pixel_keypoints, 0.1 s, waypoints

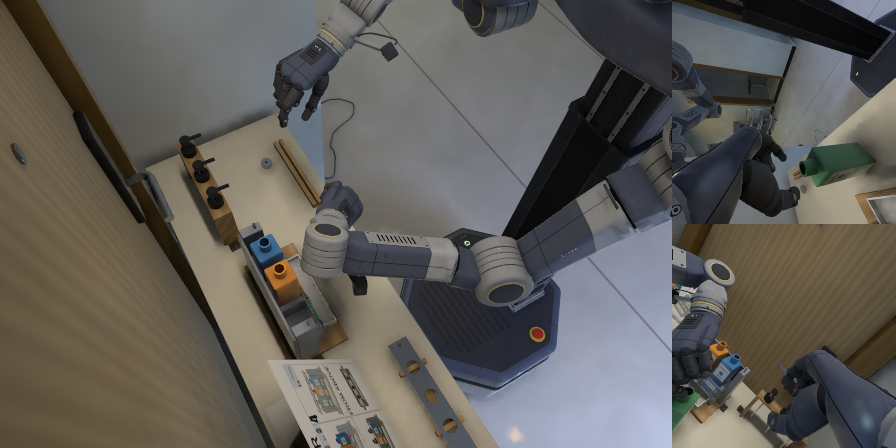R -75 -195 984, -30 71 64, -65 34 -68, 26, tips 15 18 124, 16 75 125, 6 43 74, -10 40 66, -21 39 60. L -19 -20 1031, -44 -2 90, -72 61 -34, 25, tips 15 -19 124, 15 -75 125, 6 -43 74, -10 -41 66, -21 -39 60. Base. Camera 1058, -1 -50 -87

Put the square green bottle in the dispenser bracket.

R476253500466337498451343502t500500500i500500500m500500500r500500500l500500499 L520489517481500514500478516t500500500i500500500m500500500r500500500l500500500 B500500500
